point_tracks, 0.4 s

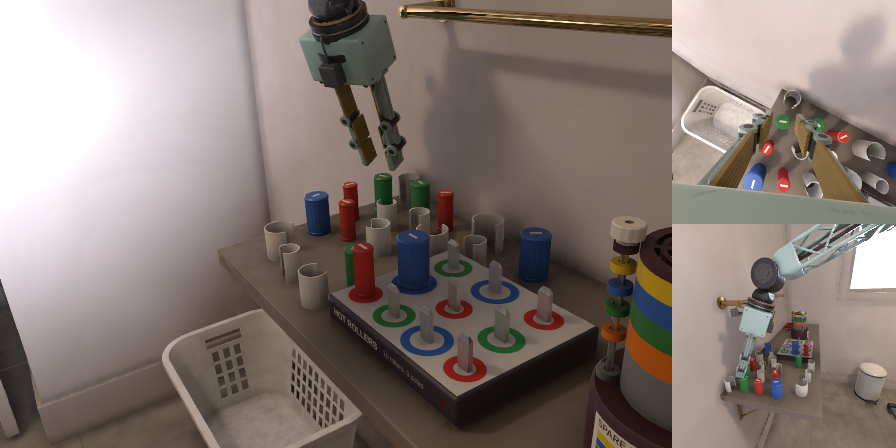R 78 -127 1065, 29 72 63, 77 21 -60, 46. Camera 439, -7 -91 -41
0: (361.0, 93.0, 0.990)
1: (364.0, 148.7, 1.085)
2: (394.4, 153.9, 1.046)

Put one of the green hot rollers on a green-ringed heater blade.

0: (362.7, 119.5, 1.009)
1: (365.5, 172.0, 1.104)
2: (395.4, 177.9, 1.065)
